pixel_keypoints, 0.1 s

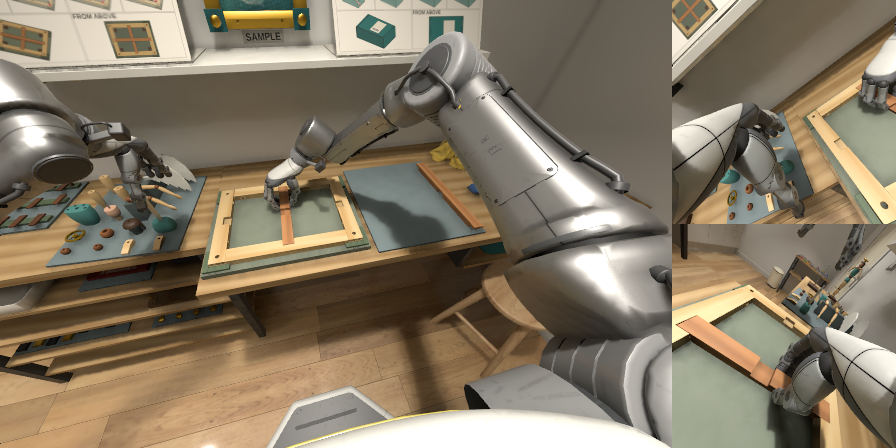R -162 -61 702, -4 72 69, -97 14 -20, 24, tips 15 30 134, 26 70 135, 7 70 135, -11 70 132. L -398 -80 493, 0 70 72, 23 70 -68, 104, tips 9 10 133, 25 -112 135, 6 -113 135, -11 -113 131. Base. Head -13 46. Camera 500, 0 -69 -72

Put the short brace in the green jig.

R441420498452469497443471502t508543480i496476491m499487495r500493498 L281364500 B500500500
